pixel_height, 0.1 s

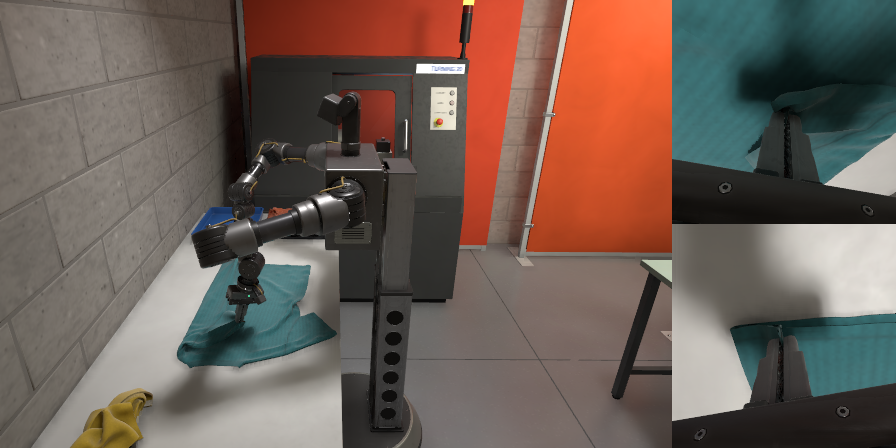R -417 886 1757, -18 98 0, 98 18 0, 2. L -314 876 1266, -26 97 0, -85 -23 -47, 3. Base. Camera 934, 0 39 92, 100 -1 0

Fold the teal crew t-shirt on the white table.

R239256037500500515498 L243321042501497509502
